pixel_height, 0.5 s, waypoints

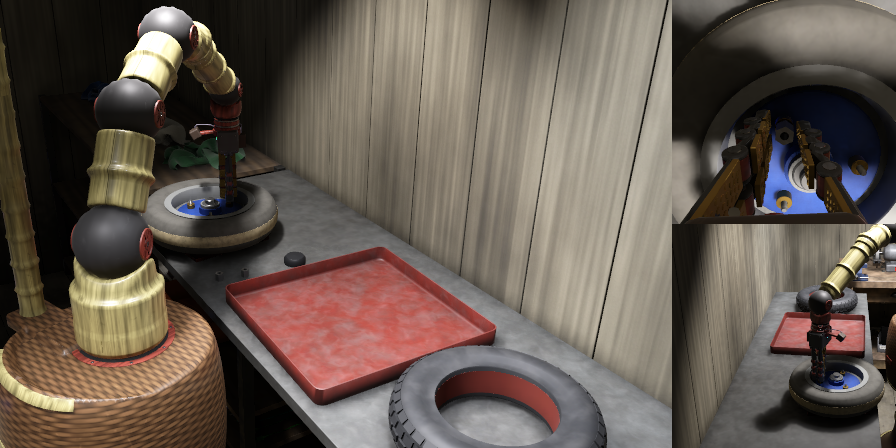R -264 738 1782, 0 100 -1, 21 -1 -98, 25. Base. Camera 849, 1 42 91, 100 -3 0

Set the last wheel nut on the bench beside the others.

R228191111501629500475 B500500500
